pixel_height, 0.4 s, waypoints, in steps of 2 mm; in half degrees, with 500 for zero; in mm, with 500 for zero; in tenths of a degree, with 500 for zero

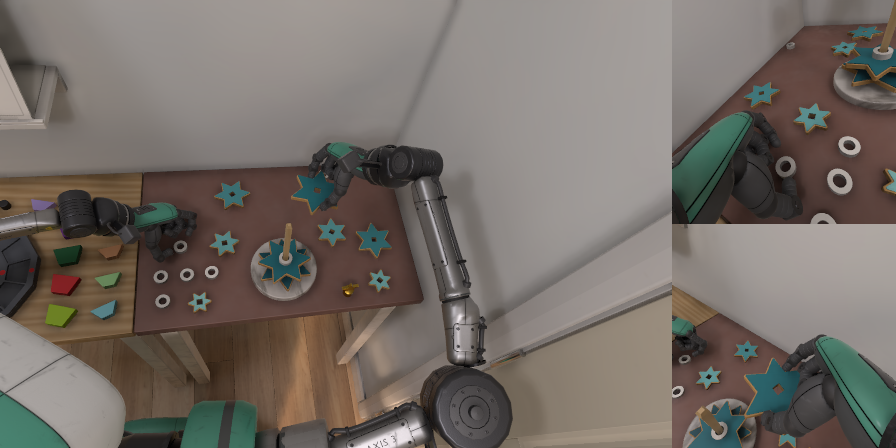R 68 639 443, -37 92 -15, -36 0 93, 38, tips 17 9 125, 15 80 125, 6 45 63, -10 42 56, -22 42 51. L -200 833 400, 33 92 -22, -55 0 -84, 26, tips 16 -18 107, 16 -75 107, 6 -43 74, -10 -40 66, -22 -39 60. Base. Camera 1667, 13 86 50, 99 -15 0

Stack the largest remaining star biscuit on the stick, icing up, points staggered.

R299195523499461501485t501514499i501487499m500500500r500500500l501500500 L180244417500500500501t500500500m500500500r500500500l500500500 B500500500
